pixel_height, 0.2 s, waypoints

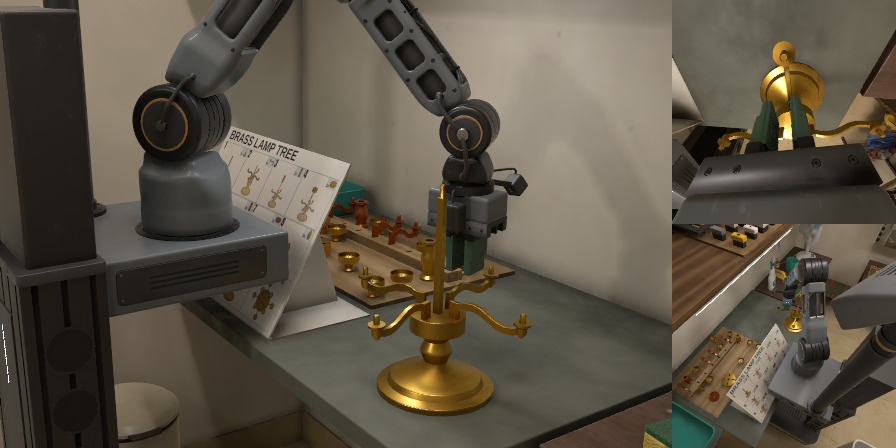R 182 369 1093, 2 100 3, 76 0 -65, 18. Base. Camera 533, 0 28 96, 100 -1 0

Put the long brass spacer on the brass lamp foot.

R460242176511486492533 B500500500
